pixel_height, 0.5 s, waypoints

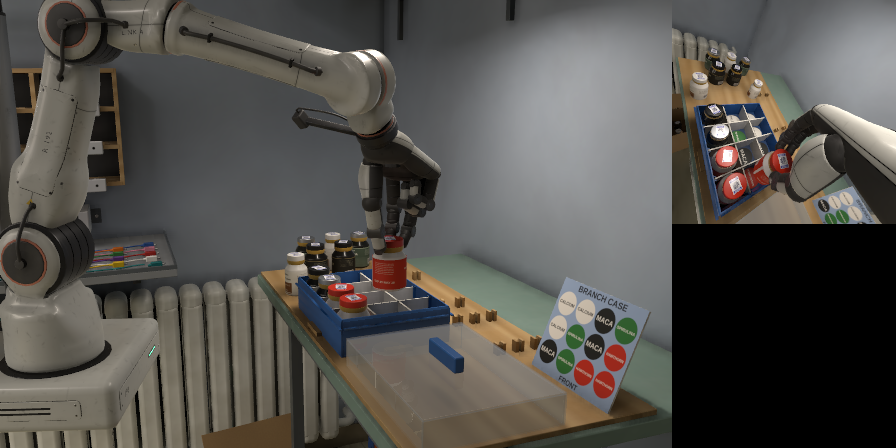R 86 250 1050, 0 100 0, 54 0 84, 39, tips 21 36 176, 34 95 178, 9 97 178, -14 61 79, -31 59 72. Base. Camera 446, 0 21 98, 100 1 0

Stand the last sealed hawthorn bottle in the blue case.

R388262152501500501485t501519496i499491498m499491497r500500500l501500500 B500500500
